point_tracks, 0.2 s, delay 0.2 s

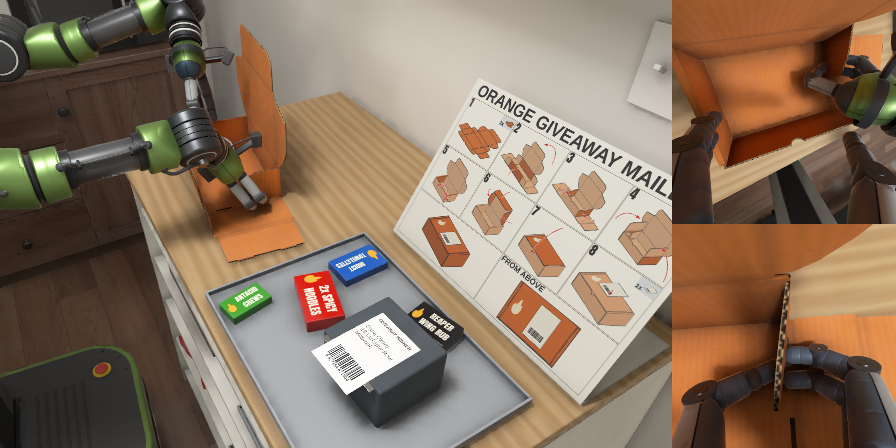R -153 -48 1064, 45 57 68, 40 56 -73, 0, tips 0 -9 128, 12 9 130, -12 6 124. L -263 -201 1071, 12 91 39, 9 38 -92, 126, tips 0 75 146, 12 -74 147, -12 -79 144. Base. Camera 624, 1 -79 -62
0: (220.6, 158.6, 0.982)
1: (255.7, 195.8, 1.072)
2: (258.7, 201.1, 1.057)
3: (0.000, -0.009, 0.128)
4: (0.012, 0.009, 0.130)
5: (-0.012, 0.006, 0.124)
10: (187.9, 58.5, 1.024)
11: (196.6, 129.3, 1.003)
12: (206.5, 114.0, 1.138)
13: (0.000, 0.075, 0.146)
14: (0.012, -0.074, 0.147)
15: (-0.012, -0.079, 0.144)
base: (0.000, 0.000, 0.000)

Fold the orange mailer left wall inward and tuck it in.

0: (221.4, 167.9, 0.991)
1: (255.9, 204.1, 1.081)
2: (258.9, 209.5, 1.066)
3: (0.000, -0.003, 0.126)
4: (0.012, 0.005, 0.128)
5: (-0.012, 0.006, 0.129)
10: (189.6, 55.5, 1.030)
11: (210.0, 123.3, 1.011)
12: (201.7, 112.8, 1.141)
15: (-0.012, -0.074, 0.146)
